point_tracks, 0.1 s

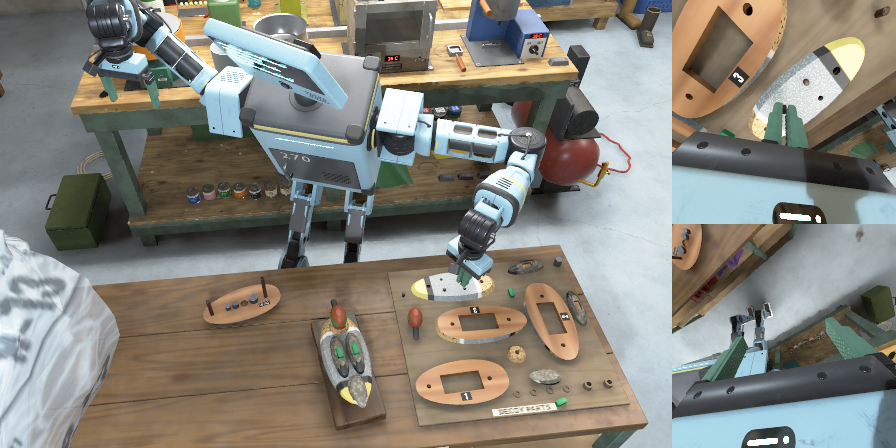R -507 -313 1347, 2 67 74, -96 -19 19, 110. L 338 149 1424, 1 67 74, -61 -58 54, 7. Base. Camera 1221, -1 -67 -74
0: (118.4, 55.3, 1.259)
1: (156.7, 102.2, 1.335)
2: (110.7, 94.8, 1.360)
10: (469.8, 250.3, 1.335)
11: (458.3, 275.8, 1.431)
12: (465.7, 282.1, 1.417)
base: (0.000, 0.000, 0.000)

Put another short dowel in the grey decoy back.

0: (118.4, 55.2, 1.258)
1: (156.7, 102.2, 1.335)
2: (110.7, 94.7, 1.360)
10: (473.1, 252.5, 1.346)
11: (462.5, 278.4, 1.440)
12: (467.8, 283.3, 1.429)
